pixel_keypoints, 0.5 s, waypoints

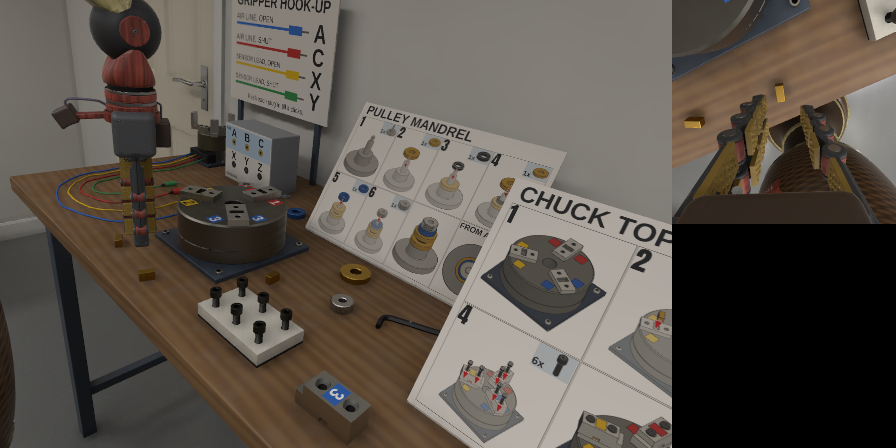R -296 4 675, -11 91 41, 40 42 -82, 34. Camera 408, 11 -91 -41

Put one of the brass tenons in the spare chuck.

R306449551308544541312566552
